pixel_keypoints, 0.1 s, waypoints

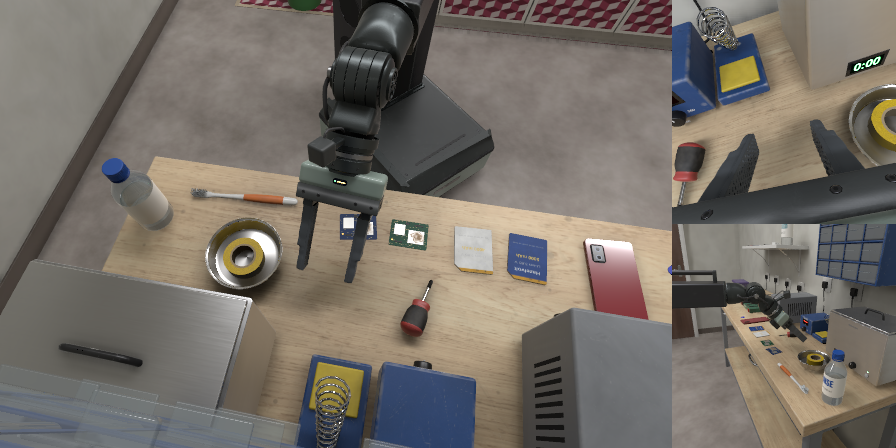R -13 60 582, -18 93 33, -96 -24 16, 60. Camera 1515, -3 -45 -89

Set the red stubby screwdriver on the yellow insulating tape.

R564463479565596482512566488
